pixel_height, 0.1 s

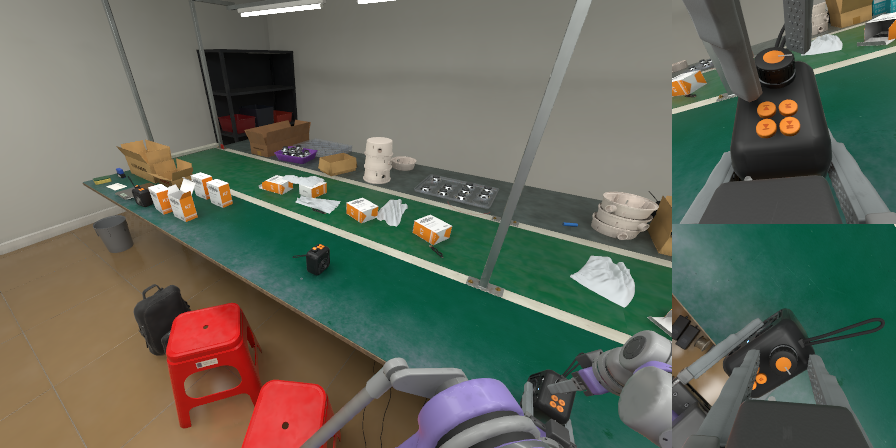R 487 595 336, 8 92 39, 97 -16 18, 46. L 478 672 349, 55 21 81, 79 18 -58, 60. Camera 769, 0 51 86, 100 0 0

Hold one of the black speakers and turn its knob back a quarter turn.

R567384179500500500500 L544398098500500500490
